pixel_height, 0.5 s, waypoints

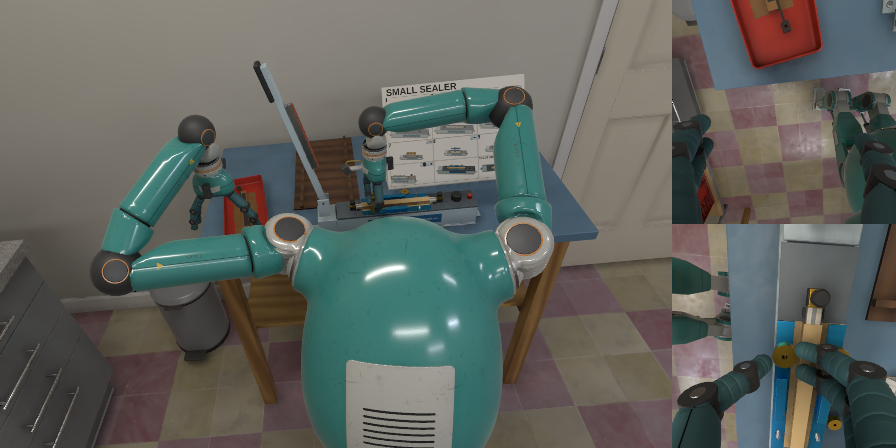R 47 730 905, -1 100 -1, -17 1 99, 20, tips 0 -19 146, 12 18 147, -12 18 147. L -308 652 771, 0 100 0, 99 0 -11, 126, tips 0 75 145, 12 -74 147, -12 -74 147. Base. Camera 826, -5 66 75, 100 8 0

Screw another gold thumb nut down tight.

R374202095502365501495t500502500i500497500m500498500 L225221173 B500500500
